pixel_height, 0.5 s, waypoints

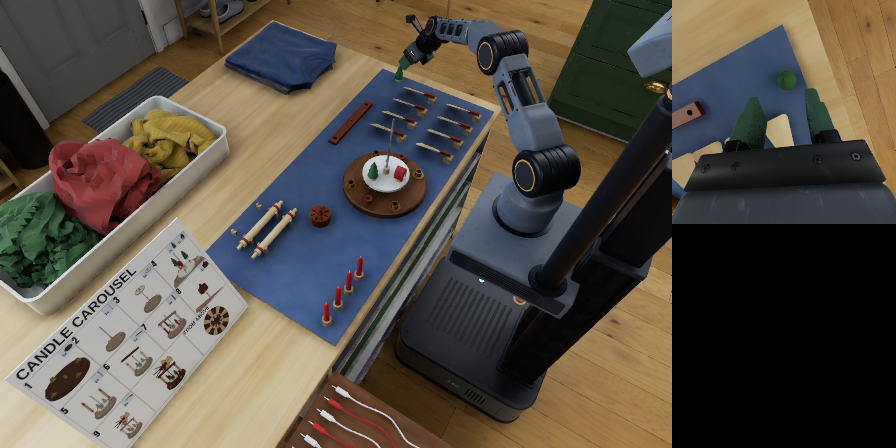R 255 974 1409, -35 85 39, 74 0 67, 46. Base. Camera 1083, 0 81 59, 100 0 0

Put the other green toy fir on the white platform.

R398070048500500500500 B500500500
